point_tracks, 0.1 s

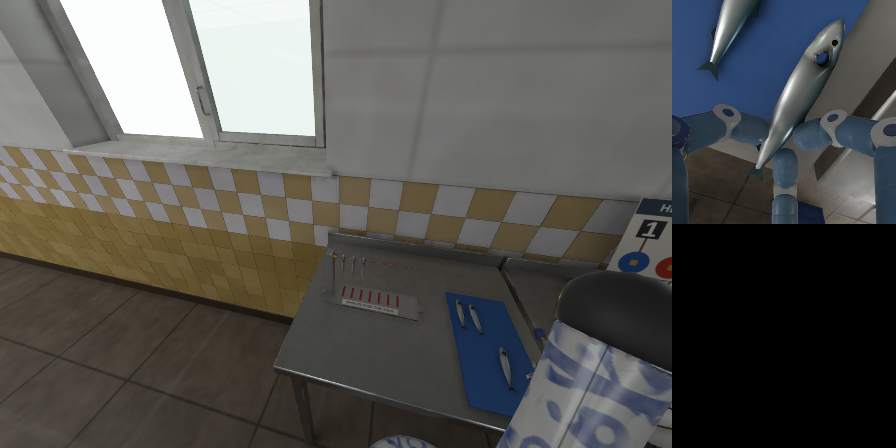R 528 419 550, 0 84 55, 95 17 -25, 17, tips 0 -20 132, 12 9 131, -12 8 131. Base. Camera 1578, 0 -84 -54
0: (579.4, 370.5, 0.484)
1: (541.1, 391.0, 0.555)
2: (559.3, 396.5, 0.545)
3: (0.000, -0.020, 0.132)
4: (0.012, 0.009, 0.131)
5: (-0.012, 0.008, 0.131)
base: (0.000, 0.000, 0.000)

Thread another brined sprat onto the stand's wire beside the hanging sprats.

0: (581.9, 359.5, 0.482)
1: (540.3, 380.9, 0.552)
2: (550.0, 383.4, 0.550)
3: (0.000, -0.015, 0.129)
4: (0.011, 0.003, 0.129)
5: (-0.011, 0.004, 0.129)
